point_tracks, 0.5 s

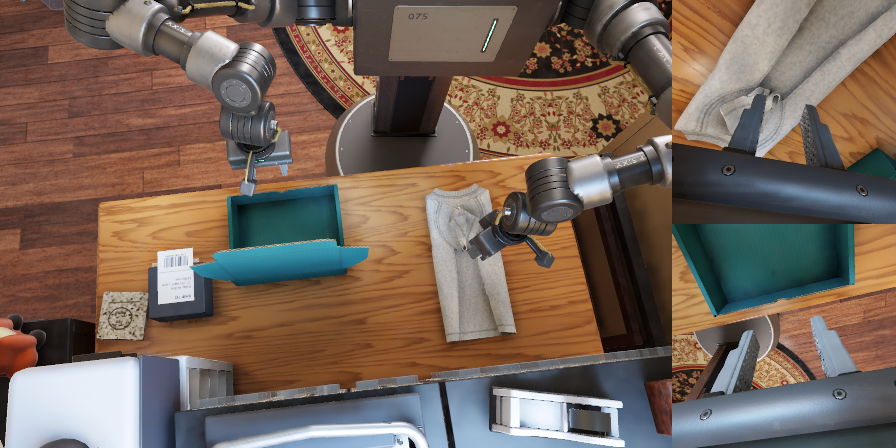R -133 -104 1022, 3 28 96, -99 11 0, 51. L 303 49 1083, -13 32 94, -83 49 -28, 35. Base. Camera 1160, -3 -29 -96
0: (256.7, 143.5, 0.907)
1: (285.3, 167.8, 1.022)
2: (249.2, 171.7, 1.022)
10: (506.2, 229.0, 0.970)
11: (470.9, 253.4, 1.075)
12: (490.6, 240.3, 1.090)
base: (0.000, 0.000, 0.000)

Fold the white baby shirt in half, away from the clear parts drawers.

0: (256.8, 143.6, 0.907)
1: (285.3, 167.9, 1.022)
2: (249.3, 171.8, 1.022)
10: (506.1, 261.5, 0.946)
11: (477.3, 285.9, 1.053)
12: (491.0, 264.8, 1.068)
